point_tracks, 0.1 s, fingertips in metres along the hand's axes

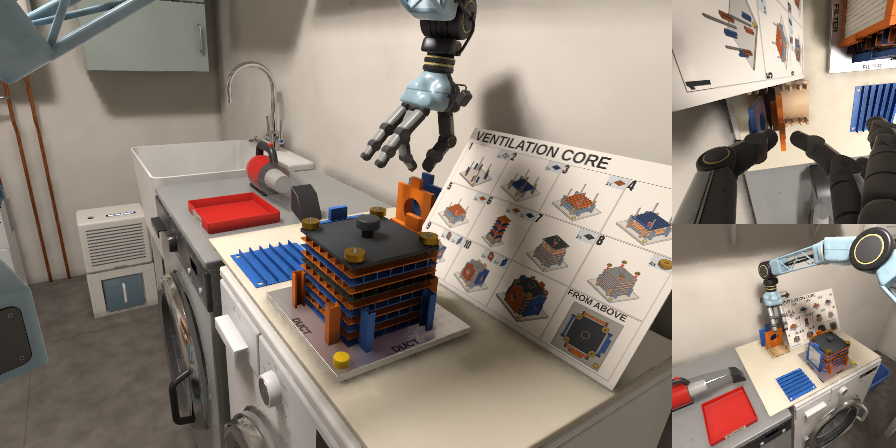R 177 -132 918, -12 94 33, -91 2 -40, 16, tips 0 -21 175, 30 111 168, 0 19 178, -30 112 168. Base. Camera 402, 3 -93 -36
0: (430.9, 100.8, 0.878)
1: (426.8, 160.2, 0.925)
2: (412.5, 159.6, 0.911)
3 thumb: (0.000, -0.021, 0.175)
4 index: (0.030, 0.111, 0.168)
5 middle: (0.000, 0.019, 0.178)
6 ring: (-0.030, 0.112, 0.168)
base: (0.000, 0.000, 0.000)

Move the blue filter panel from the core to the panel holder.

0: (426.5, 96.0, 0.855)
1: (423.4, 157.5, 0.900)
2: (405.8, 155.3, 0.897)
3 thumb: (0.000, -0.022, 0.176)
4 index: (0.030, 0.123, 0.158)
6 ring: (-0.030, 0.122, 0.159)
